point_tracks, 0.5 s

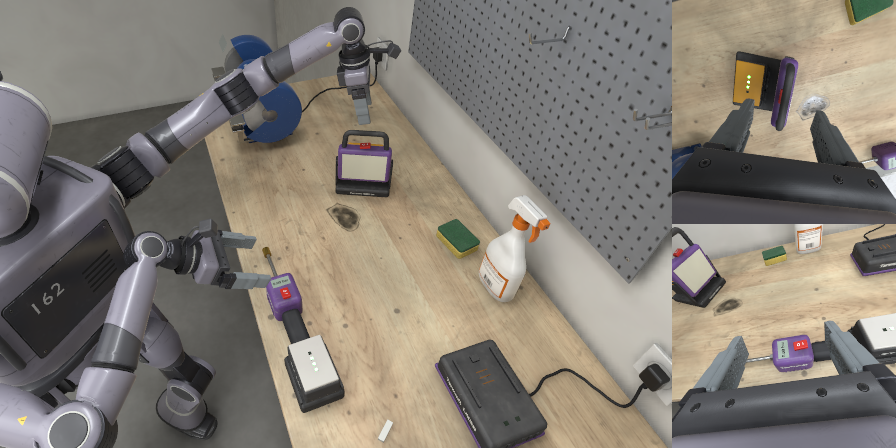R -159 73 947, 80 12 59, 37 68 -63, 94. L 70 -277 1166, 20 68 70, -8 73 -68, 70. Camera 920, 1 -69 -73
0: (195.1, 255.3, 0.877)
1: (246.9, 239.7, 0.984)
2: (262.2, 282.0, 0.911)
10: (355.3, 63.3, 1.081)
11: (362.9, 119.4, 1.135)
12: (364.4, 98.4, 1.196)

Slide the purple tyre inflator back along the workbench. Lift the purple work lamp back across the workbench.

0: (189.1, 251.3, 0.863)
1: (242.3, 236.0, 0.970)
2: (257.4, 278.6, 0.898)
10: (354.2, 55.1, 1.068)
11: (362.0, 112.4, 1.121)
12: (363.5, 91.6, 1.183)
